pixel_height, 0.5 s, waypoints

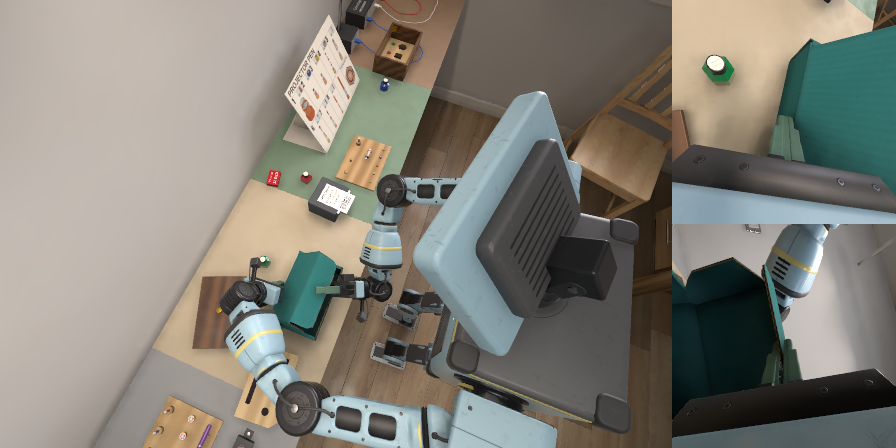R -23 915 167, -89 -45 -12, 46 -87 -18, 2. L -147 1021 204, 38 86 35, 90 -26 -34, 0. Base. Camera 1098, 3 93 37, 100 -3 0

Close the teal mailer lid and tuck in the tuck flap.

R317289184500500500563 L279284077500500500500 B500500500
